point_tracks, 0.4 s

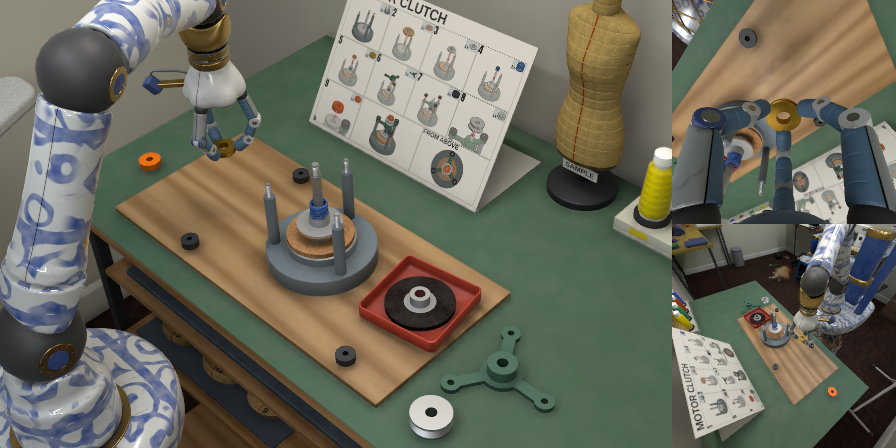R -174 -124 1540, 6 75 66, 47 -60 64, 32, tips 0 -24 145, 21 12 145, -20 11 145. Base. Camera 1872, -5 -75 -66
0: (211.6, 76.9, 1.460)
1: (213.0, 152.0, 1.523)
2: (231.4, 133.5, 1.557)
3: (0.000, -0.024, 0.145)
4: (0.021, 0.012, 0.145)
5: (-0.020, 0.011, 0.145)
base: (0.000, 0.000, 0.000)

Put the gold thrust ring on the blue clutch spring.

0: (244.8, 52.9, 1.389)
1: (247.4, 130.1, 1.456)
2: (260.6, 116.7, 1.480)
3: (0.000, -0.018, 0.143)
4: (0.014, 0.007, 0.142)
5: (-0.012, 0.006, 0.141)
